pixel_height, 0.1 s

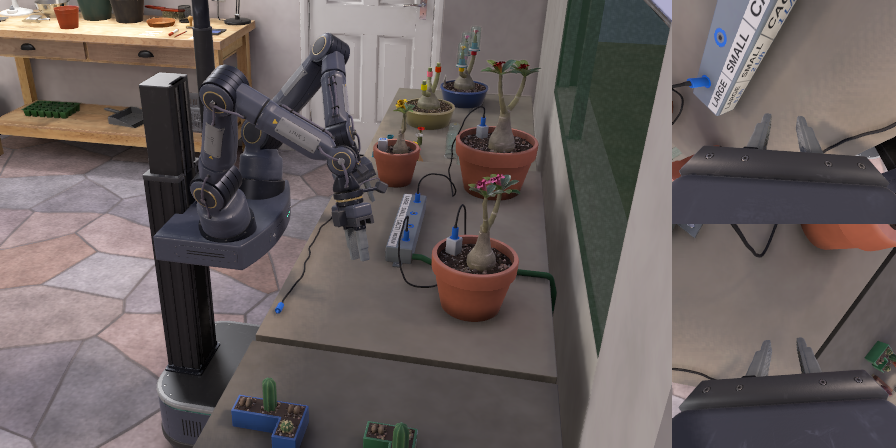R 56 813 1413, 18 92 -34, 47 -38 -80, 36. L 84 873 1834, 33 93 14, -87 36 -34, 36. Base. Camera 933, 0 46 89, 100 0 0

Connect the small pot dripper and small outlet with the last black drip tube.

R346259108492489515500 L360196057516508507500
